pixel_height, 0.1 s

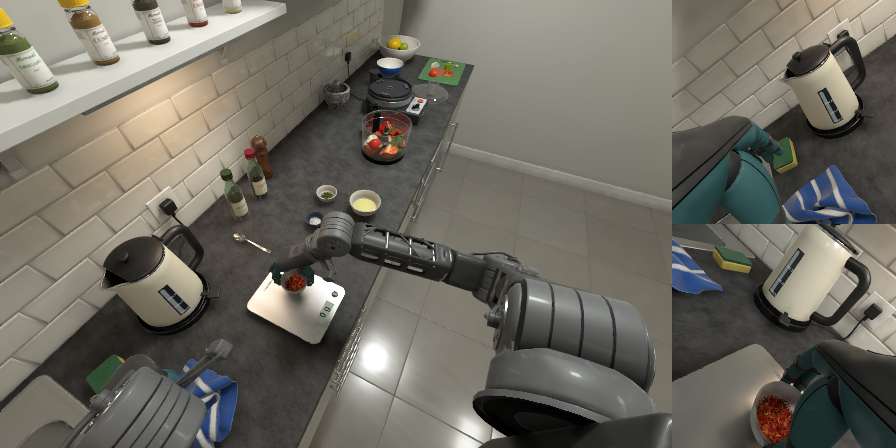R -106 669 365, -1 100 0, -99 -1 13, 60, tips 15 11 124, 24 86 126, 6 86 125, -10 42 56. L -252 500 86, 0 100 0, 89 0 -45, 96, tips 15 12 123, 21 -106 124, 4 -106 125, -13 -107 122. Base. Head -63 50. Camera 734, 0 77 64, 100 0 0

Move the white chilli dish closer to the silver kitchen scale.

R294281058500500500485t501514499i499493500m500492499r500500500 L170389234
